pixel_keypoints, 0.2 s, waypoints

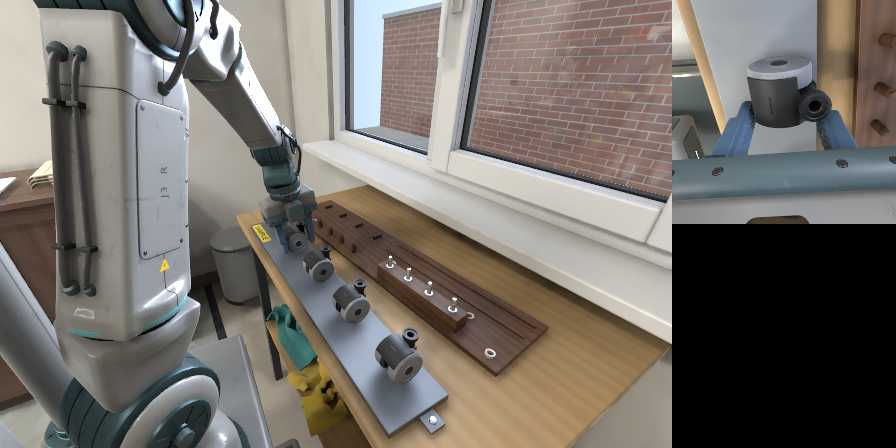R -86 41 697, 15 84 51, 86 -37 35, 54. Camera 407, -3 -88 -47

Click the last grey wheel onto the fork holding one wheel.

R449455498446537496477516499
